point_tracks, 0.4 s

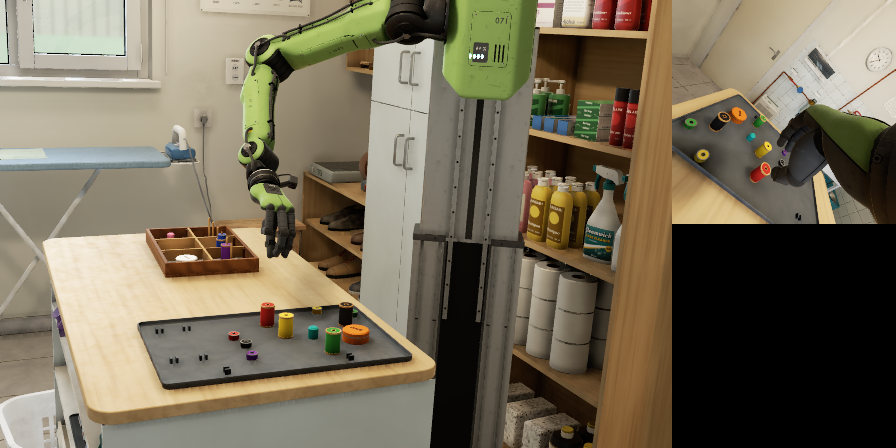R -117 52 1602, -8 99 -13, 45 -8 -89, 32, tips 15 23 124, 24 70 125, 7 70 125, -10 40 66. Base. Camera 574, 5 -97 -24
0: (280.6, 189.1, 1.617)
1: (270.1, 250.3, 1.625)
2: (280.2, 249.0, 1.579)
3: (0.015, 0.023, 0.124)
4: (0.024, 0.070, 0.125)
5: (0.007, 0.070, 0.125)
6: (-0.010, 0.040, 0.066)
base: (0.000, 0.000, 0.000)

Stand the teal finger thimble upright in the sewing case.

0: (301.3, 212.3, 1.536)
1: (282.7, 273.4, 1.557)
2: (279.8, 273.6, 1.505)
